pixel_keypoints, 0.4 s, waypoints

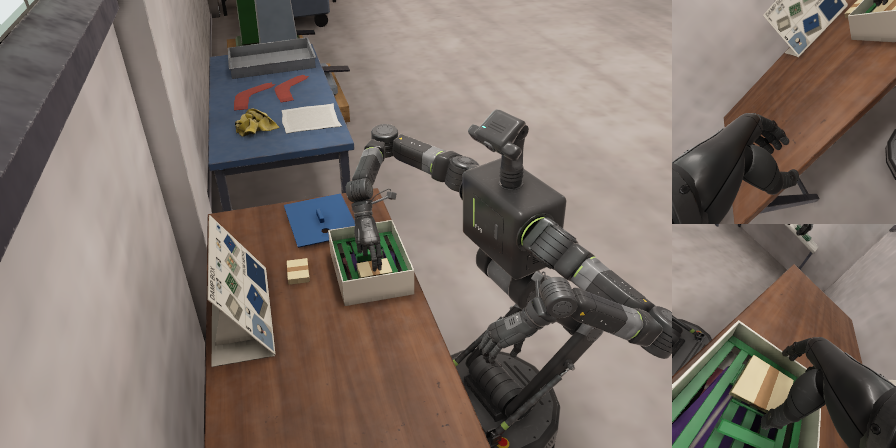R 122 106 1952, 8 81 58, 16 56 -81, 95, tips 15 -8 124, 24 102 125, 6 102 126, -10 40 61, -21 39 55. L 409 317 1475, 7 81 58, 100 -4 -7, 40, tips 15 -19 125, 21 -74 125, 4 -75 125, -12 -75 121, -28 -76 109. Base. Camera 1356, -7 -81 -58

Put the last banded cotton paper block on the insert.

R522492500524519501523554497t500498500i500501500m500501500r500500503l500500503 L668638500678690500650690500t500500500m500499500l499500501 B500500500
